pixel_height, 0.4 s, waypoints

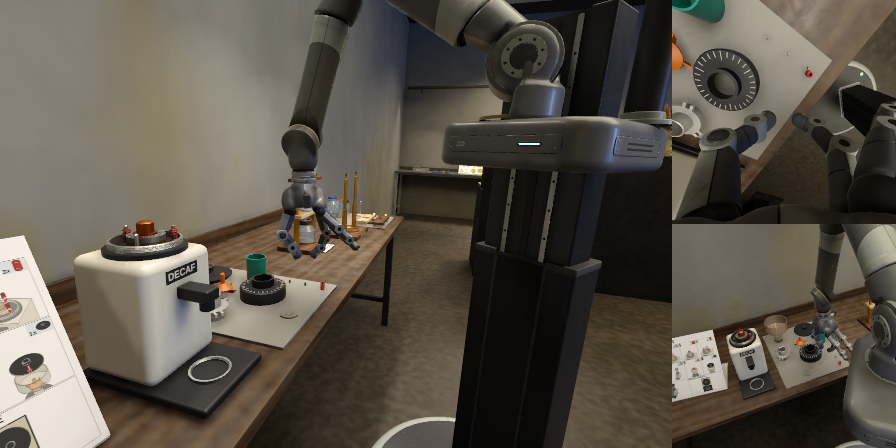R -70 257 850, 4 100 0, 98 -4 20, 21, tips 0 -23 176, 30 122 159, 0 21 178, -30 124 157. Base. Camera 388, 1 21 98, 100 -3 0

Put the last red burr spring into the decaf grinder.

R322268061501500500500t500501500i500503497m500499500r500500500 B500500500
